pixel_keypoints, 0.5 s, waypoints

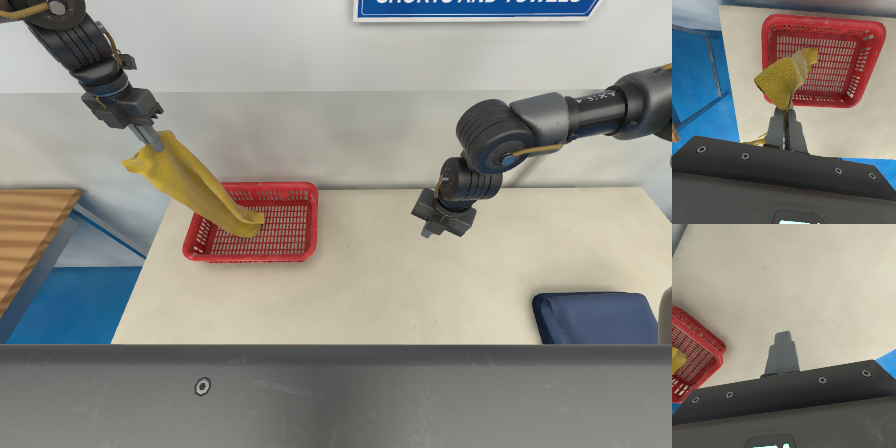R 218 19 609, -1 45 89, 87 45 -21, 0. L -400 -174 562, 0 52 85, 99 13 -9, 4. Base. Head 0 58. Camera 1599, 0 -53 -85

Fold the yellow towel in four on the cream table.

R611472499586507499593513500 L217226312280335347272332349 B500500500 E495498
